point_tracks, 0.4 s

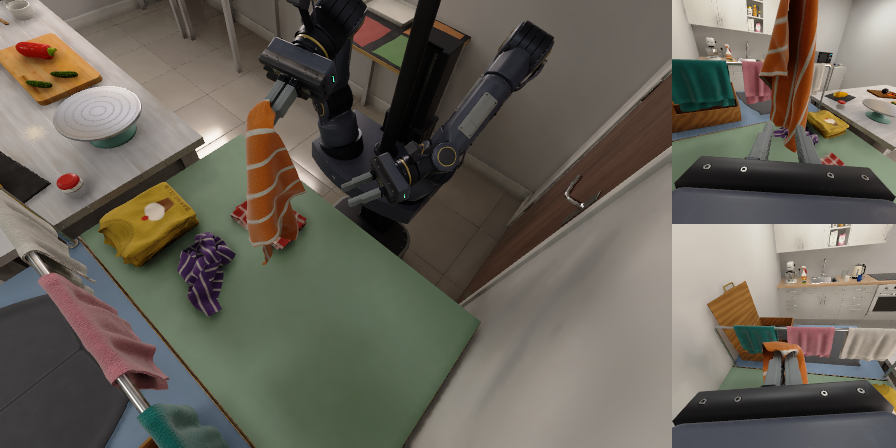R -106 -159 488, -51 85 -15, -86 -47 21, 3. L 32 -67 721, -93 37 -6, -36 -82 45, 32. Base. Camera 1747, 7 -51 -86
0: (306.2, 57.9, 0.506)
1: (271.4, 121.5, 0.485)
2: (259.3, 115.5, 0.490)
10: (397.8, 173.9, 0.728)
11: (344.9, 184.6, 0.733)
12: (353.6, 202.3, 0.709)
base: (0.000, 0.000, 0.000)

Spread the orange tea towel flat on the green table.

0: (306.4, 57.8, 0.506)
1: (272.3, 121.8, 0.485)
2: (258.7, 115.0, 0.490)
10: (391.6, 169.9, 0.718)
11: (338.0, 181.0, 0.719)
12: (347.9, 199.7, 0.694)
